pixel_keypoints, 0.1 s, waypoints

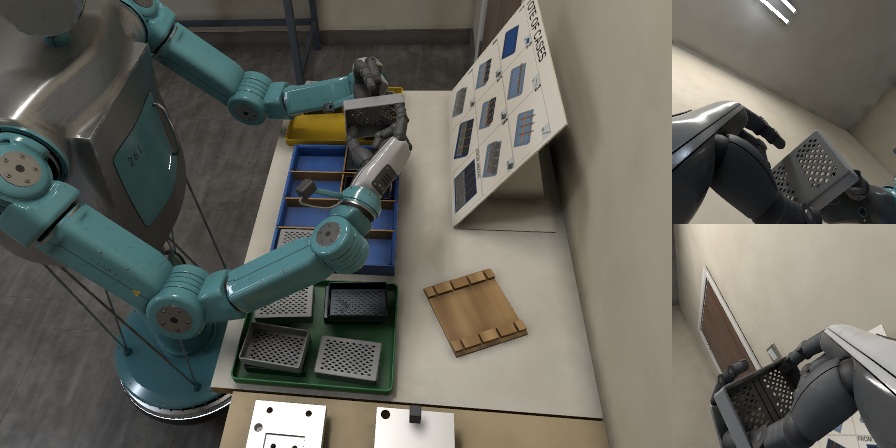R 66 -166 865, -11 -76 64, 85 -40 -33, 42, tips 16 4 124, 20 88 127, 5 35 75. L 60 -195 885, 10 76 -64, 8 64 77, 51, tips 15 -1 124, 16 -91 125, 6 -43 68. Base. Camera 826, -8 -64 -76

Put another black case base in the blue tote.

R551426497520365500558334497t500492499i500506499m500500500 L523249523533335528532281524t500500500i500499500m500500505 B500500500
